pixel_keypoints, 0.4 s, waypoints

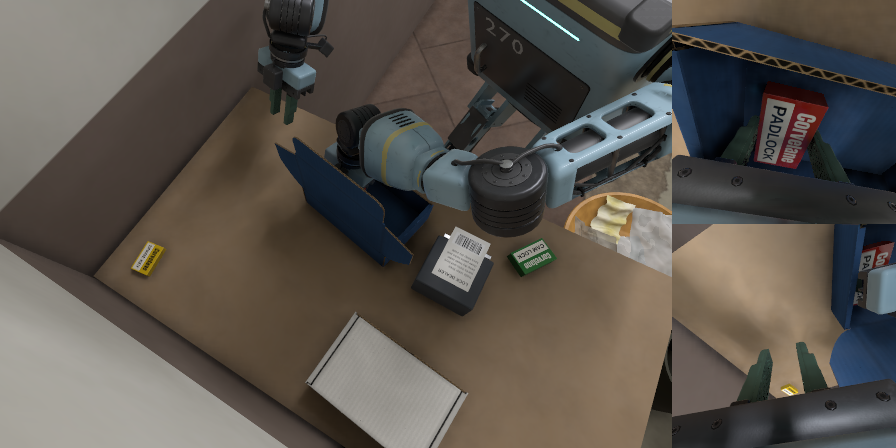R -114 -234 812, -19 61 77, 73 61 -30, 30. L 16 -68 898, -14 56 82, 73 62 -30, 55. Base. Camera 818, -5 -39 -92

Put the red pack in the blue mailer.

R451254500433319505459348495 L515402502520472500493440504 B500500500
